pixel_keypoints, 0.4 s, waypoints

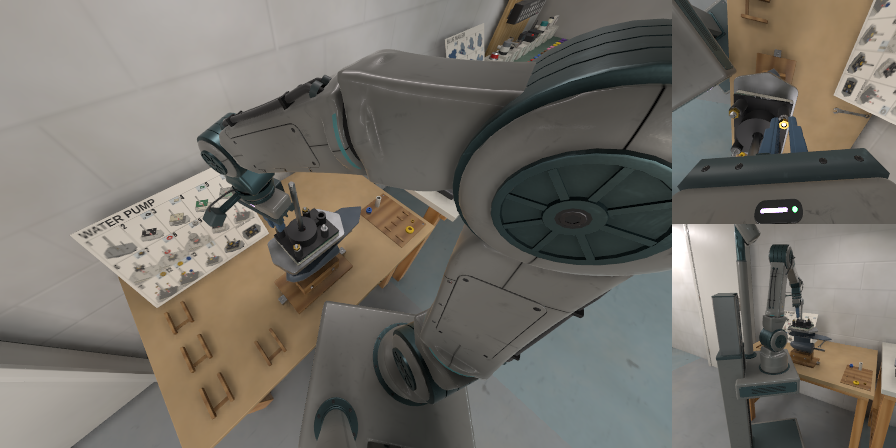R -137 0 516, 6 50 86, -85 -43 30, 13. Base. Head 9 55. Camera 739, 0 -58 -82

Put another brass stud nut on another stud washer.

R422451507445504504437495504 B500500500
